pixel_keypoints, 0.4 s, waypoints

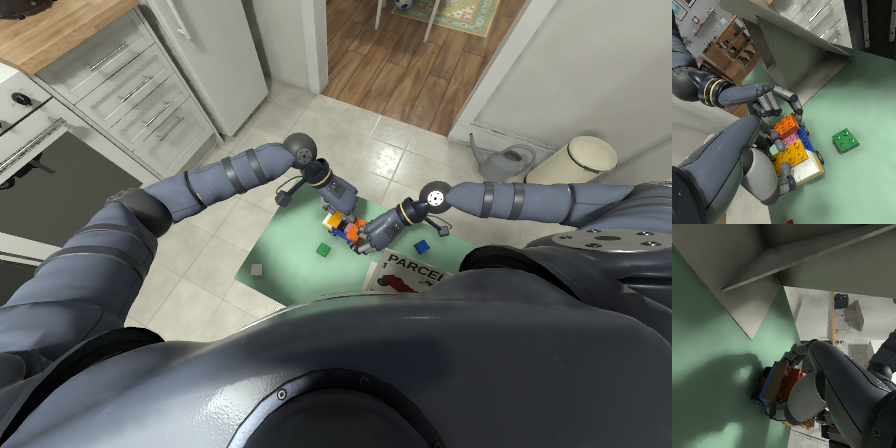R 76 32 636, -52 0 85, -54 78 -33, 58, tips 15 10 124, 23 84 125, 6 83 125, -10 43 56, -22 41 51. L 7 -23 627, -1 35 94, -87 -46 16, 8, tips 17 -30 107, 19 -61 107, 7 -45 63, -10 -42 56, -22 -41 51. Base. Head -13 67. Camera 654, 0 -39 -92

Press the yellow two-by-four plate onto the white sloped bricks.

R557518499531502496520529504t501521497i499490499m500489498r500500500l501500501 L499457513498486508504491508t500494496i501510495m500501501r500500500l500500500 B500500501
